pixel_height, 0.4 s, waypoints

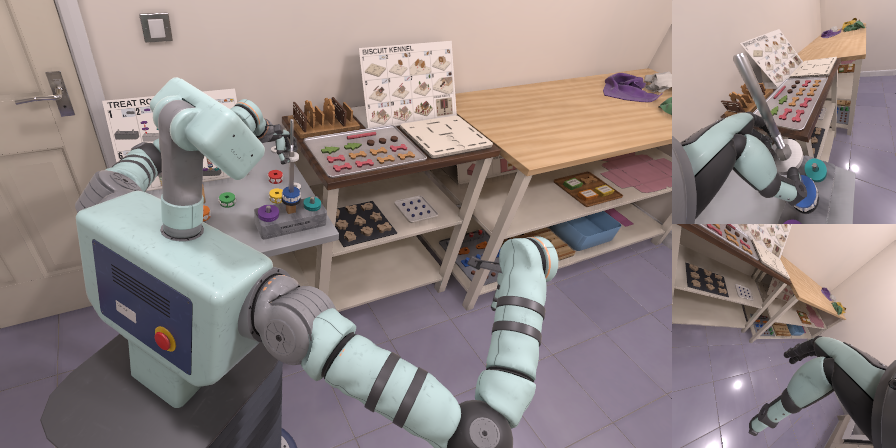R 396 675 599, 0 100 0, 53 0 85, 81, tips 13 -10 103, 18 89 104, 3 90 105. L -71 693 1073, 45 88 -15, -29 -2 -96, 26, tips 14 -13 91, 14 -66 91, 6 -37 57. Base. Camera 942, 5 65 75, 100 -8 0

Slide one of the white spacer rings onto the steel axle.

R500289267500500500500t500500500i500500500 L291178179500500500485t500497499i499502500m500501501 B500500500
